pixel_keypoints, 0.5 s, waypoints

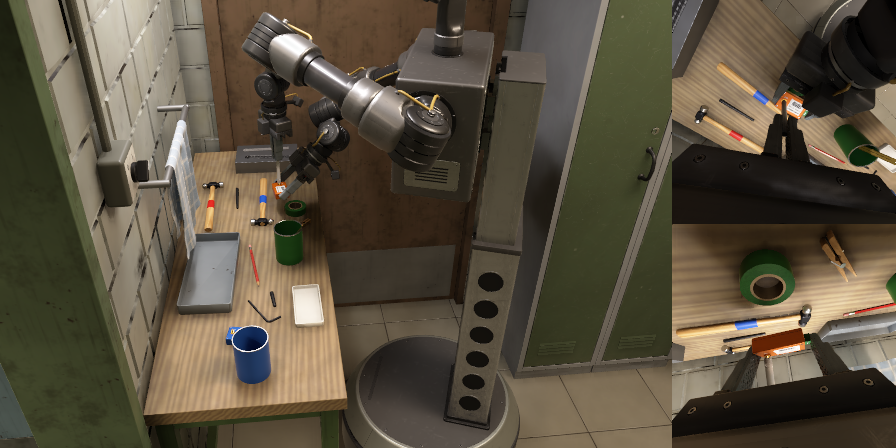R -153 -101 1727, -70 67 24, 25 54 -80, 69. L -163 -191 1691, 0 82 57, 53 48 -70, 7. Base. Camera 971, -1 -83 -56

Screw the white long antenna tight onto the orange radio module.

R474401499443436497447456502 L438336500444400498438392502 B500500500
